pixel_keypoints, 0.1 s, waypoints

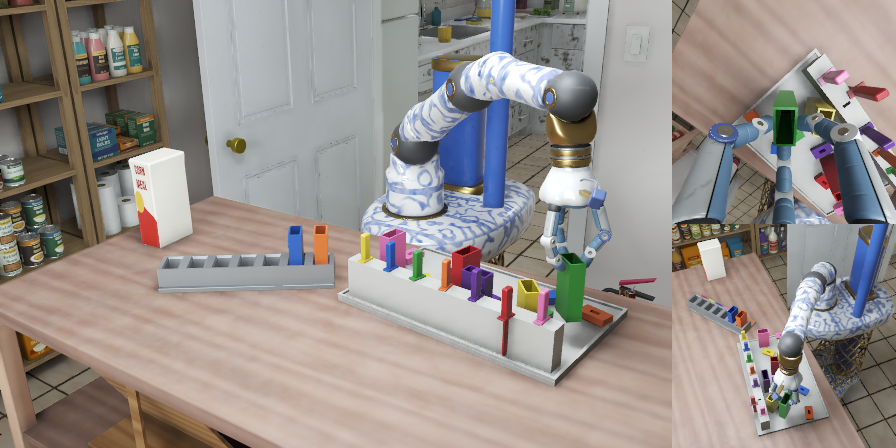R 365 54 1119, 8 96 25, -91 -3 41, 25, tips 0 -20 147, 19 12 146, -18 10 146. Base. Camera 1611, -4 -92 -38

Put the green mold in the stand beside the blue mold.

R727385491738501488718501483t500508497i489492495m507496497 B500499500
